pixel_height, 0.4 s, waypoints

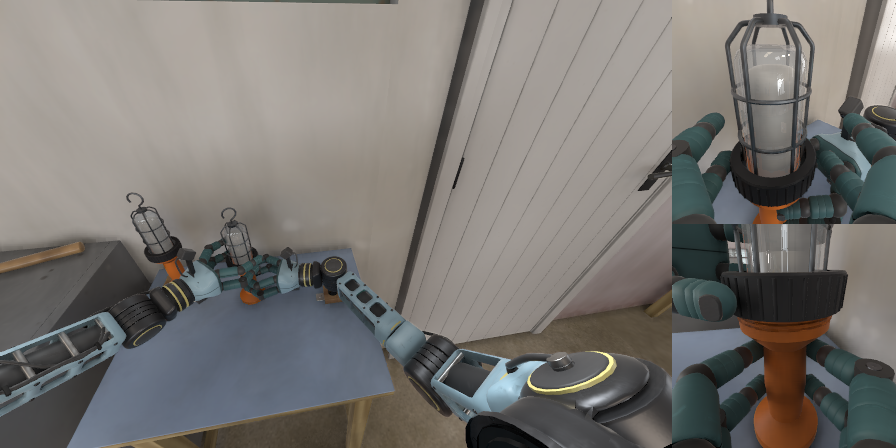R -223 507 432, -100 7 2, 2 0 100, 26, tips 18 -20 130, 19 22 131, -19 22 131, -19 -20 131. L -222 424 424, 56 11 82, 82 0 -57, 98, tips 19 57 131, 19 -57 131, -19 -52 130, -19 40 131. Base. Camera 581, 0 61 79, 100 0 0

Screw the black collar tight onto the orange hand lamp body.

R248276074500500500485t500532484i500455470m500454469r500544471 L242245156500488499499t500500500i500500500m500520501r500500500 B500500500
